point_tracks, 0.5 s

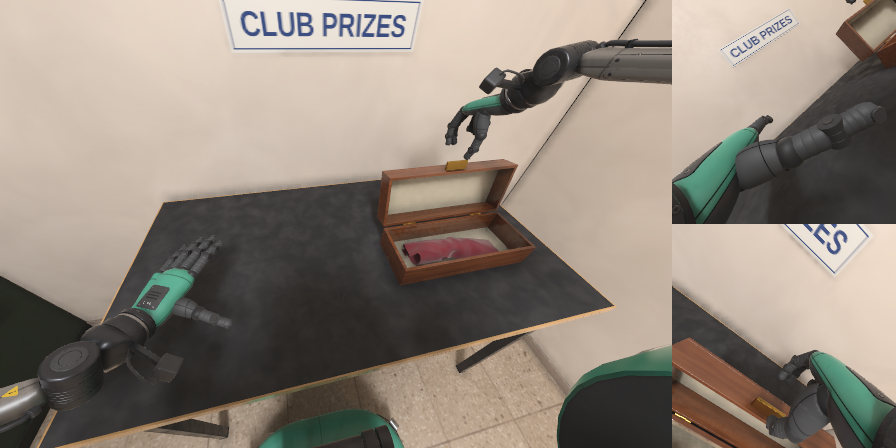R 307 -191 554, -4 67 75, -22 -73 64, 52, tips 15 13 124, 23 80 125, 7 80 125, -10 40 66, -22 39 60. L -282 141 492, 7 25 97, -17 96 -23, 96, tips 123 -8 35, 27 -143 96, 5 -153 102, -18 -145 97, -40 -123 85. Base. Camera 517, 2 -71 -70
0: (485.2, 92.3, 0.464)
1: (467.8, 153.5, 0.531)
2: (450.9, 138.6, 0.577)
3: (0.015, 0.013, 0.124)
4: (0.023, 0.080, 0.125)
5: (0.007, 0.080, 0.125)
6: (-0.010, 0.040, 0.066)
7: (-0.022, 0.039, 0.060)
10: (161.8, 288.9, 0.377)
11: (198.5, 314.8, 0.479)
12: (214.4, 260.7, 0.506)
13: (0.123, -0.008, 0.035)
14: (0.027, -0.143, 0.096)
15: (0.005, -0.153, 0.102)
16: (-0.018, -0.145, 0.097)
17: (-0.040, -0.123, 0.085)
base: (0.000, 0.000, 0.000)

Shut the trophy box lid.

0: (481.7, 103.5, 0.476)
1: (461.9, 159.0, 0.551)
2: (451.5, 149.3, 0.580)
3: (0.015, 0.024, 0.124)
4: (0.023, 0.068, 0.125)
5: (0.006, 0.069, 0.125)
6: (-0.010, 0.040, 0.065)
7: (-0.021, 0.039, 0.059)
10: (161.9, 288.8, 0.377)
11: (198.5, 314.7, 0.479)
12: (214.4, 260.7, 0.506)
14: (0.027, -0.143, 0.097)
15: (0.005, -0.154, 0.102)
